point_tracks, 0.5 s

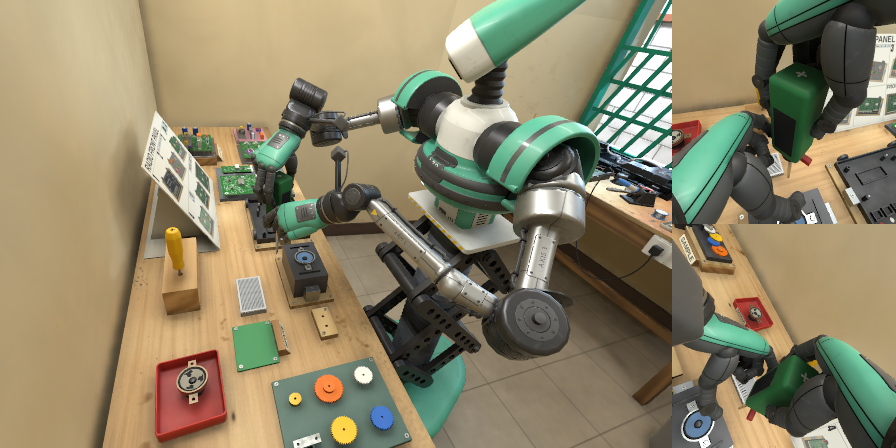R -128 -60 734, -11 82 56, -58 40 -71, 36, tips 16 19 124, 23 70 125, 8 70 124, -10 43 56, -22 42 51. L -111 -1 769, -30 27 92, 94 -10 33, 45, tips 15 -6 120, 15 -89 121, 6 -43 75, -10 -40 66, -22 -39 60. Base. Camera 630, 12 -83 -55
0: (277.3, 142.7, 0.667)
1: (285.0, 191.0, 0.754)
2: (267.1, 199.8, 0.714)
3: (0.016, 0.019, 0.124)
4: (0.023, 0.070, 0.125)
5: (0.008, 0.070, 0.124)
6: (-0.010, 0.043, 0.056)
7: (-0.022, 0.042, 0.051)
10: (296.8, 205.8, 0.659)
11: (300.3, 221.0, 0.780)
12: (272.4, 223.8, 0.759)
13: (0.015, -0.006, 0.120)
14: (0.015, -0.089, 0.121)
15: (0.006, -0.043, 0.075)
16: (-0.010, -0.040, 0.066)
17: (-0.022, -0.039, 0.060)
base: (0.000, 0.000, 0.000)

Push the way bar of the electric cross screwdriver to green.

0: (277.5, 142.0, 0.666)
1: (282.7, 191.7, 0.747)
2: (269.6, 198.1, 0.718)
3: (0.019, 0.056, 0.111)
4: (0.022, 0.051, 0.119)
5: (0.006, 0.054, 0.118)
6: (-0.011, 0.042, 0.056)
10: (298.4, 215.2, 0.638)
11: (303.0, 236.9, 0.754)
12: (274.2, 236.7, 0.735)
14: (0.015, -0.087, 0.121)
15: (0.006, -0.043, 0.074)
17: (-0.021, -0.039, 0.060)
